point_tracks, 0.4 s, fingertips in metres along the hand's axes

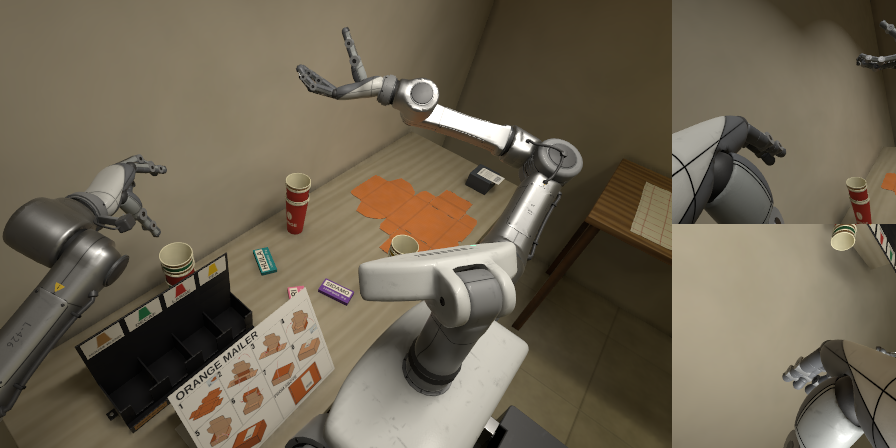R -24 -378 893, -59 -79 -17, -79 53 31, 104, tips 9 -10 133, 25 112 135, 7 113 135, -11 113 131. L -338 -46 764, 25 24 94, 15 95 -28, 104, tips 9 10 133, 26 -112 135, 6 -113 135, -11 -43 72. Base. Camera 1164, 12 -72 -69
0: (356.0, 97.4, 0.914)
1: (346.6, 32.8, 0.874)
2: (302.7, 69.9, 0.912)
3 thumb: (0.009, -0.010, 0.133)
4 index: (0.025, 0.112, 0.135)
5 middle: (0.007, 0.113, 0.135)
6 ring: (-0.011, 0.113, 0.131)
10: (106.6, 176.5, 0.652)
11: (156.9, 229.9, 0.747)
12: (155.3, 168.8, 0.782)
13 thumb: (0.009, 0.010, 0.133)
14 index: (0.026, -0.112, 0.135)
15 middle: (0.006, -0.113, 0.135)
16 ring: (-0.011, -0.043, 0.072)
base: (0.000, 0.000, 0.000)

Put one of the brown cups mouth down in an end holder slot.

0: (349.9, 125.6, 0.952)
1: (318.5, 79.0, 0.870)
2: (292.8, 119.3, 0.953)
10: (106.4, 176.6, 0.652)
11: (156.6, 229.9, 0.747)
12: (155.1, 168.8, 0.782)
16 ring: (-0.011, -0.044, 0.072)
